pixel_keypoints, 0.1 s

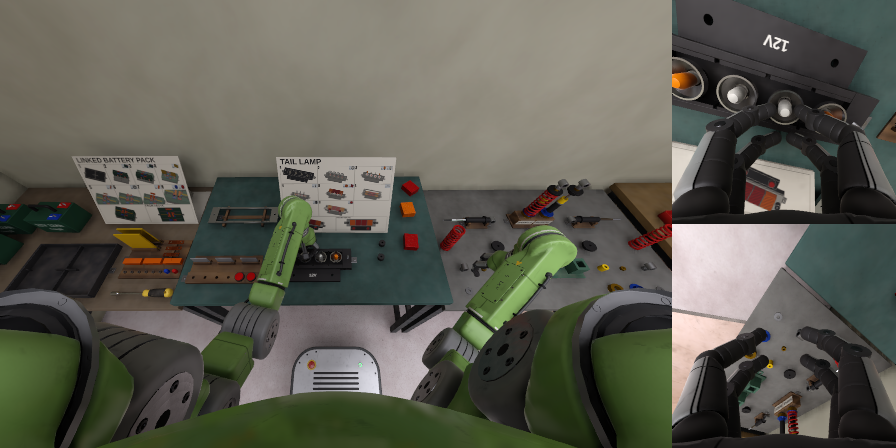R 474 163 716, 11 45 89, -63 -66 41, 37, tips 18 -27 147, 18 27 147, -18 27 147, -18 -27 147. L -116 101 854, -1 54 84, -96 22 -15, 18, tips 18 18 146, 18 -16 146, -18 -10 144, -18 11 144. Base. Head 0 57. Camera 816, 0 -54 -84

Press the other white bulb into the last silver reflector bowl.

R672560500658585503644569497i500500500m500500500r500500500 L464513491461540491474535493t500502500i500497501m500501500r500499500 B500500500 E500499
